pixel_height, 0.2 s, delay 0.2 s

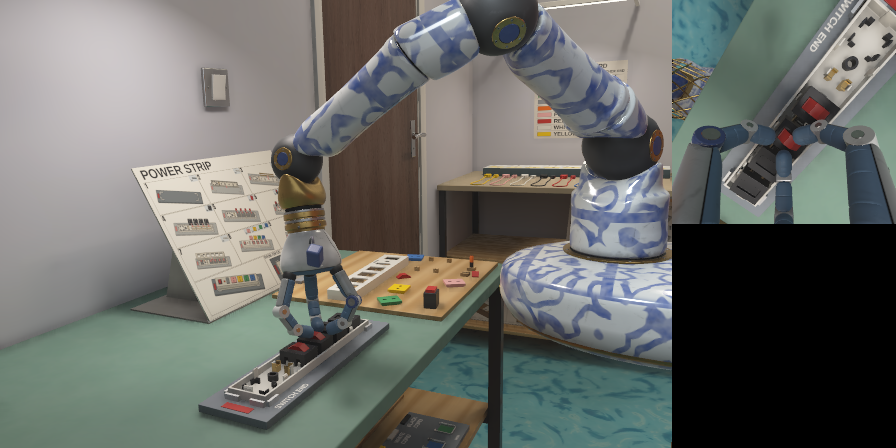R -36 310 800, 9 97 -20, -92 16 35, 22, tips 0 -19 133, 17 10 133, -17 9 132. Base. Camera 348, -1 19 98, 100 4 0

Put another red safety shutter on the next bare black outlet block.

R318319060518502508500t500500499i500500500m500500501 B500500500
